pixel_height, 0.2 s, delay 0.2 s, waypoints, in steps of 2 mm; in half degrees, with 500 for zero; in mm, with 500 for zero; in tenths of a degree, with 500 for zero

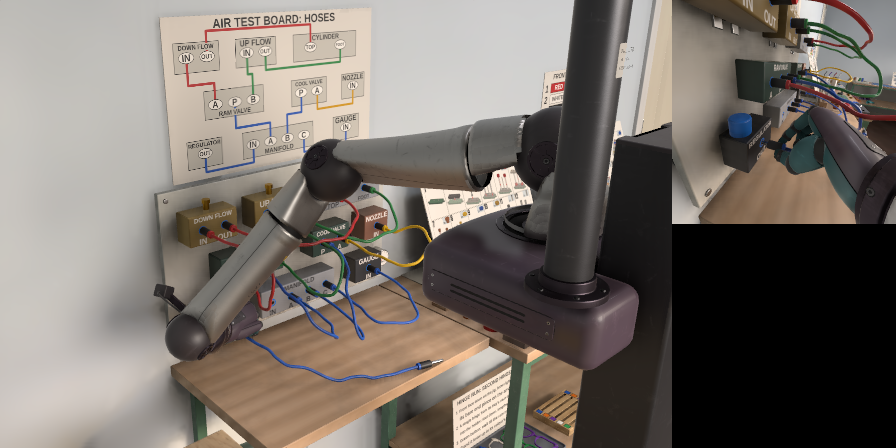R -201 654 1179, -17 73 66, 69 -39 61, 0, tips 15 37 124, 16 59 126, 6 44 69, -10 40 61, -21 40 55. Base. Camera 1604, 0 35 94, 100 0 0

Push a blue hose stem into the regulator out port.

R228324475500500499500t506539477i510457472m500500496r500501496l500500497 B500500500
